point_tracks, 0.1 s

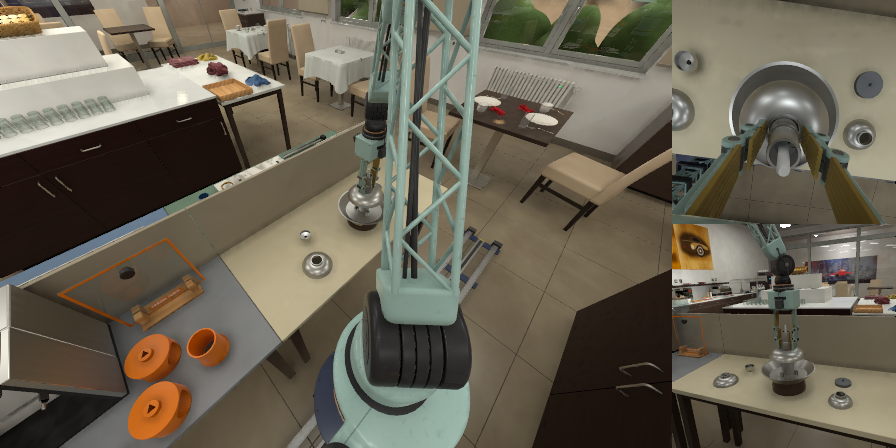R 140 -173 1005, 0 66 75, 72 -52 45, 58. Camera 1634, 0 -66 -76
0: (369.3, 161.4, 0.914)
1: (360.3, 188.4, 0.987)
2: (371.9, 180.7, 1.022)

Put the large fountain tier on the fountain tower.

0: (368.7, 166.0, 0.931)
1: (361.0, 191.5, 1.007)
2: (370.3, 185.2, 1.036)
